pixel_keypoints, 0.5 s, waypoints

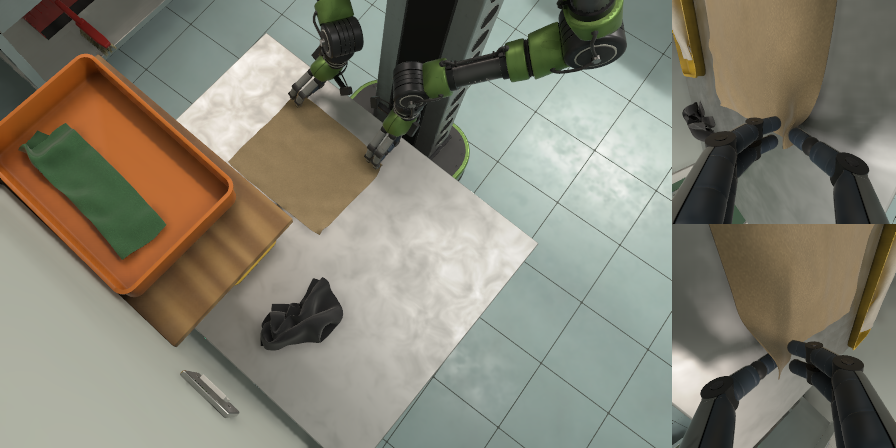R -87 -308 1437, -60 50 62, -49 38 -78, 8, tips 0 -12 144, 12 12 146, -12 12 145. L 97 -154 1390, -42 68 60, 55 -34 77, 9, tips 0 14 144, 12 -12 146, -12 -13 146. Base. Camera 2141, 0 -28 -96

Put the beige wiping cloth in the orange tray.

R497247491475295500462302484t500484502i500514500m500514501 L570329492551385500539394485t500514501i500485500m500486500
